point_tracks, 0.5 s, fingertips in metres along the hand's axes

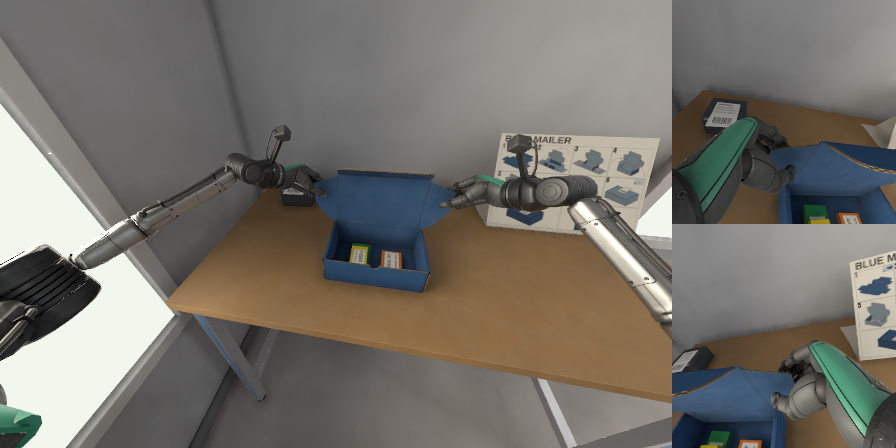R 278 -60 565, -68 32 66, 43 -55 72, 24, tips 15 27 124, 21 67 126, 4 67 125, -12 67 122, -27 69 109. L -33 -92 613, 77 48 41, 6 59 -80, 19, tips 15 -32 124, 21 -66 125, 4 -67 125, -13 -67 122, -27 -69 109. Base. Camera 479, -2 -80 -61
0: (500.5, 177.5, 0.486)
1: (444.3, 203.4, 0.550)
2: (445.7, 195.1, 0.581)
3 thumb: (0.015, 0.027, 0.124)
4 index: (0.021, 0.067, 0.126)
5 middle: (0.004, 0.067, 0.125)
6 ring: (-0.012, 0.067, 0.122)
7 little: (-0.027, 0.069, 0.109)
10: (284.9, 163.7, 0.563)
11: (323.2, 193.0, 0.597)
12: (322.9, 186.2, 0.628)
13 thumb: (0.015, -0.032, 0.124)
14 index: (0.021, -0.066, 0.125)
15 middle: (0.004, -0.067, 0.125)
16 ring: (-0.013, -0.067, 0.122)
17 little: (-0.027, -0.069, 0.109)
base: (0.000, 0.000, 0.000)

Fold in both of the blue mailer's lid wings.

0: (498.8, 177.4, 0.488)
1: (443.0, 203.3, 0.551)
2: (444.4, 194.9, 0.583)
5 middle: (0.004, 0.066, 0.125)
10: (286.2, 164.0, 0.563)
11: (324.3, 193.6, 0.596)
12: (323.9, 186.1, 0.631)
13 thumb: (0.015, -0.027, 0.124)
15 middle: (0.004, -0.066, 0.125)
